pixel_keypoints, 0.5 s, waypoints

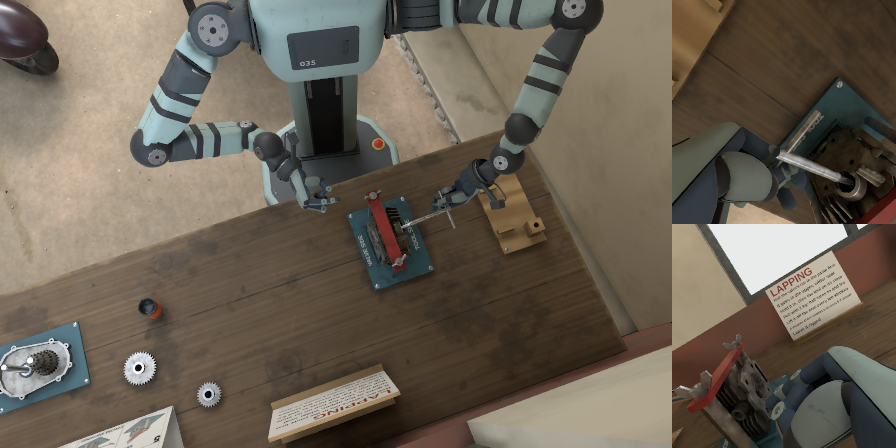R 0 -57 1315, 98 20 9, -16 94 -29, 0, tips 17 37 67, 15 40 104, 5 37 62, -8 34 55. L 217 -40 1277, -91 37 20, -28 -18 -94, 0, tips 12 -52 97, 18 -35 102, 3 -24 94, -9 -37 46. Base. Camera 1335, -2 -31 -95

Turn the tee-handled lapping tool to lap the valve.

R448446500500455500498467500t500500500i500499500m500500500r500500500 L649444490600482492597471487t506481485i496514492m500500500r500500500 B500500500
